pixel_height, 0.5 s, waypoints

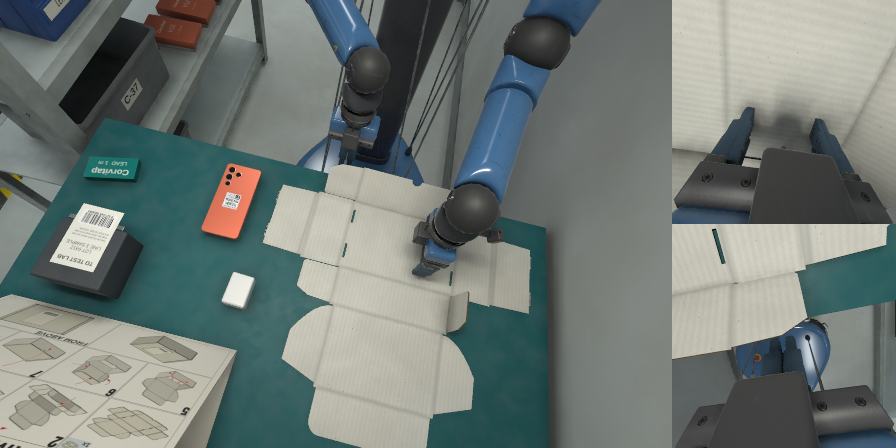R 87 666 433, -5 98 -20, -97 -1 24, 6. L 248 672 219, 0 100 0, 24 0 97, 70. Base. Camera 687, 9 92 38, 100 -10 0

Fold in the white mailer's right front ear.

R336188056509500496502 L420254003501500500499 B500500500
